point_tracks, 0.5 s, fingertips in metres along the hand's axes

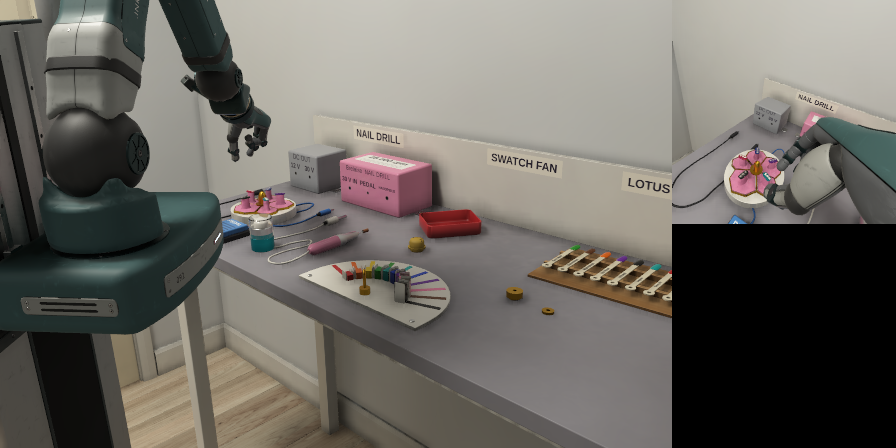R -185 -142 1316, -27 72 64, 69 -32 65, 11, tips 15 28 124, 15 65 125, 7 43 74. Base. Camera 1273, -5 -94 -34
0: (254.1, 101.9, 1.239)
1: (236.6, 153.9, 1.306)
2: (248.5, 150.0, 1.326)
3 thumb: (0.015, 0.028, 0.124)
4 index: (0.015, 0.065, 0.125)
5 middle: (0.007, 0.043, 0.074)
base: (0.000, 0.000, 0.000)

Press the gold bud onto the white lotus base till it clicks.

done
